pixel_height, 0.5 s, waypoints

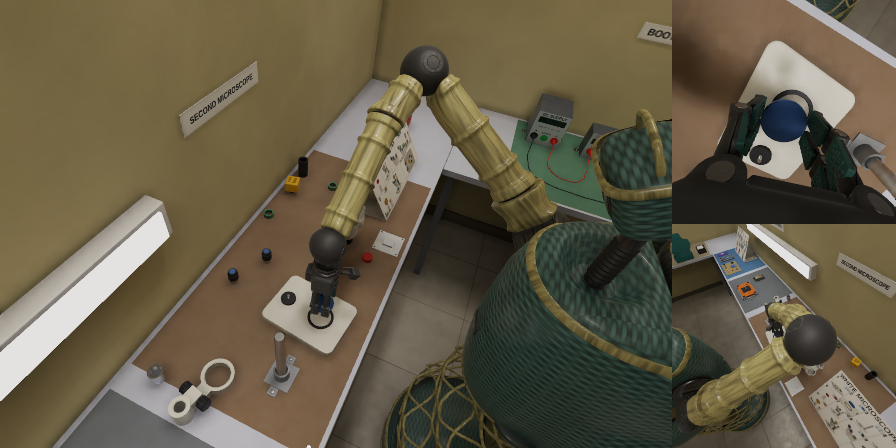R 34 932 602, 0 100 1, -26 1 -97, 55. Base. Camera 1020, 5 72 69, 100 -7 0

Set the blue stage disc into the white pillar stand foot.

R320305079499500500487 B500500500
